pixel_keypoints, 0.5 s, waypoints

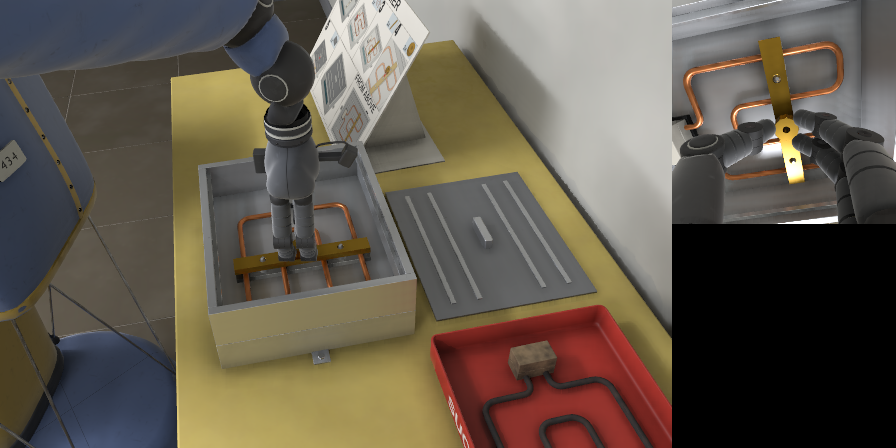R -50 21 987, 5 76 65, -5 65 -76, 19, tips 0 -21 176, 15 20 178, -15 21 177. Camera 1580, -5 -76 -65

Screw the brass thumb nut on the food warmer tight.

R459421499472517489459526510t500522490i500481492m500483493
